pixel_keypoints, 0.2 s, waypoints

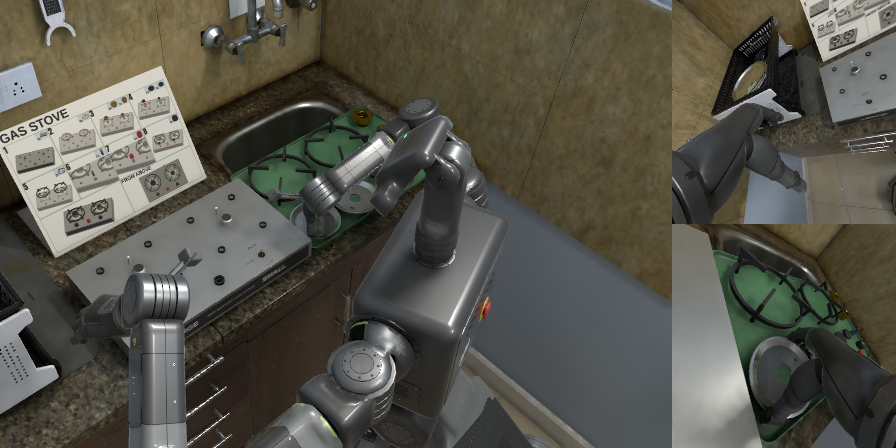R -58 -10 1668, -6 67 74, 3 -74 67, 96, tips 16 -21 118, 21 113 120, 4 115 121, -13 111 119, -27 103 103. L -335 186 1077, -6 69 73, 89 36 -27, 96, tips 15 12 123, 21 -106 124, 4 -106 125, -13 -107 122, -28 -104 102. Base. Camera 2039, 6 -69 -72

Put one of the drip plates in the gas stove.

R477440499474518500477466500t499508502i499493503m500495502r500498501l499502499 L275604500319696500260651500 B500500500
